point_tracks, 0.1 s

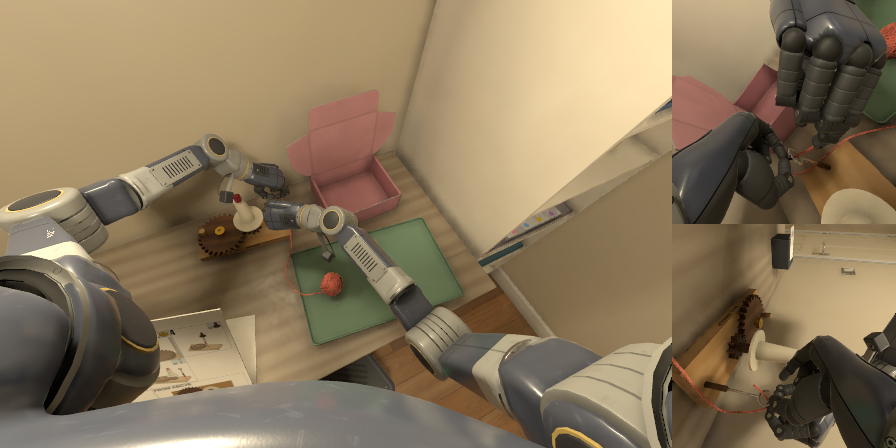R -166 -39 755, -33 -37 87, -94 24 -25, 11, tips 15 28 124, 15 65 125, 6 43 75, -10 40 66, -22 39 60. L -181 -79 807, -2 42 91, -99 14 -8, 0, tips 18 -41 108, 19 -53 109, 7 -45 64, -10 -43 57, -21 -42 52. Base. Head 6 60. Camera 797, 0 -50 -87
0: (282.7, 225.5, 0.651)
1: (281.4, 207.8, 0.759)
2: (270.4, 210.4, 0.751)
3: (0.015, 0.028, 0.124)
4: (0.015, 0.065, 0.125)
5: (0.006, 0.043, 0.075)
6: (-0.010, 0.040, 0.066)
7: (-0.022, 0.039, 0.060)
10: (266.0, 173.1, 0.698)
11: (271.3, 197.0, 0.806)
12: (278.0, 196.2, 0.807)
13: (0.018, -0.041, 0.108)
14: (0.019, -0.053, 0.109)
15: (0.007, -0.045, 0.064)
16: (-0.010, -0.043, 0.057)
17: (-0.021, -0.042, 0.052)
base: (0.000, 0.000, 0.000)
head: (0.106, 1.049)

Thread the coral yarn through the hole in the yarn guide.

0: (283.8, 225.4, 0.675)
1: (282.4, 208.3, 0.783)
2: (271.7, 210.6, 0.775)
6: (-0.011, 0.040, 0.066)
7: (-0.021, 0.039, 0.060)
10: (266.0, 173.1, 0.698)
11: (271.2, 197.0, 0.806)
12: (278.1, 196.1, 0.808)
13: (0.018, -0.046, 0.105)
14: (0.020, -0.048, 0.106)
15: (0.007, -0.045, 0.065)
16: (-0.010, -0.042, 0.057)
head: (0.105, 1.049)
